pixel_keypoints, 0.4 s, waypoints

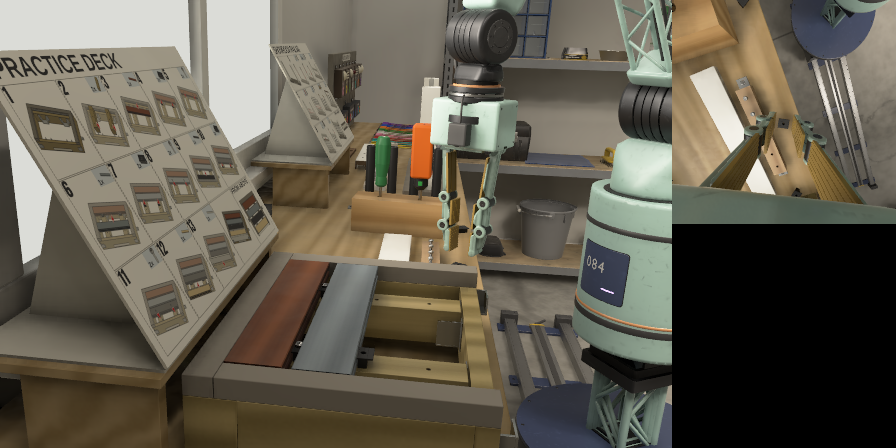R 223 25 1119, -3 96 28, 80 19 -57, 33. Base. Camera 388, 3 -96 -28

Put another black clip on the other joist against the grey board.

R630446507 B500500500
